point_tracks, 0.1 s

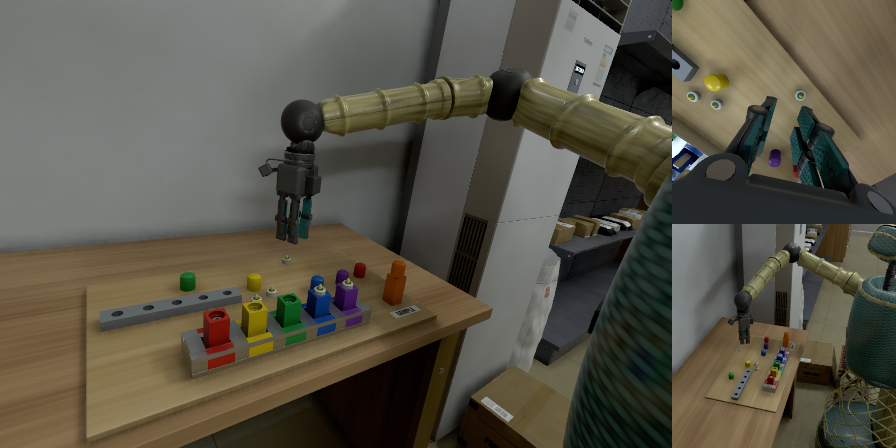R -95 16 745, -12 95 30, 43 -22 87, 30. Camera 355, 13 -94 -30
0: (296.8, 176.2, 0.709)
1: (285.5, 232.9, 0.723)
2: (298.0, 227.4, 0.767)

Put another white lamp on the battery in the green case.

0: (292.9, 183.6, 0.740)
1: (282.1, 237.8, 0.755)
2: (294.2, 232.1, 0.799)
